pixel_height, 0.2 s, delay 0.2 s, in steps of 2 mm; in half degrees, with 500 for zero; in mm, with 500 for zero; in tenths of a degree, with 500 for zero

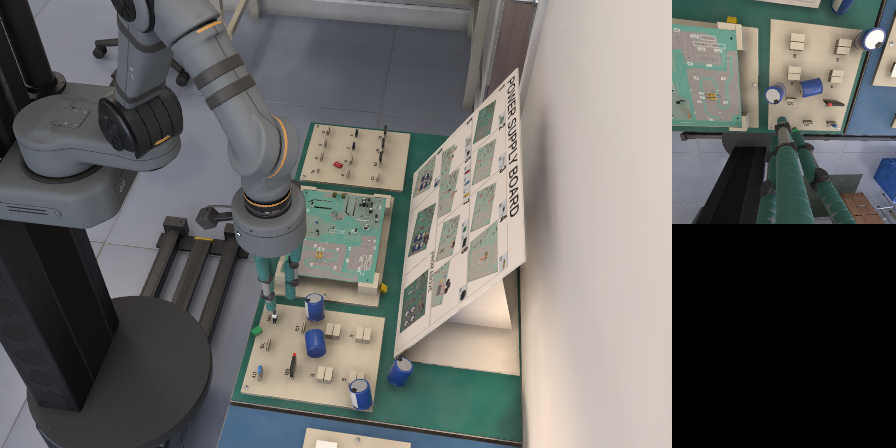R -90 899 694, 0 100 0, 61 0 -79, 26. Base. Camera 1775, 0 73 68, 100 0 0

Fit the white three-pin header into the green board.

R279294435500526500500
